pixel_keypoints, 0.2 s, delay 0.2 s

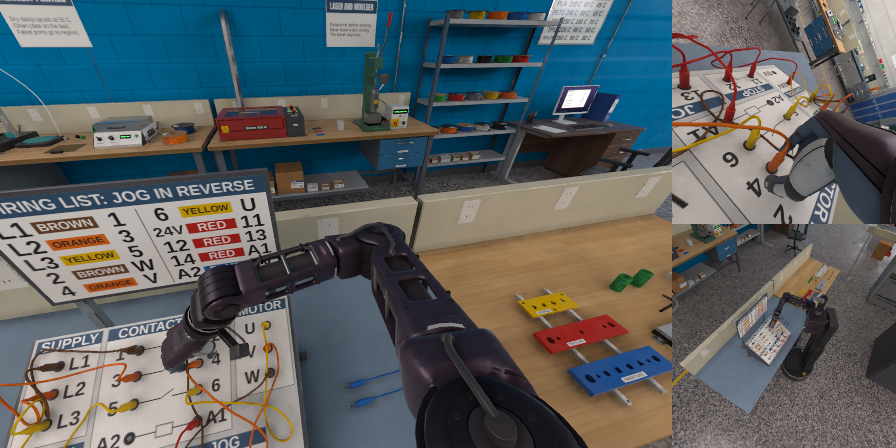R -256 254 465, -6 64 77, -88 34 -34, 16, tips 12 20 104, 13 59 105, 5 37 62, -9 33 56, -18 33 50. Base. Head -43 35. Camera 671, 0 -82 -57

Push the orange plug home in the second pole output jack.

R336674508373694505357706510t500500500i500498500m500500501r500500500l500500500 B500500500 E501500
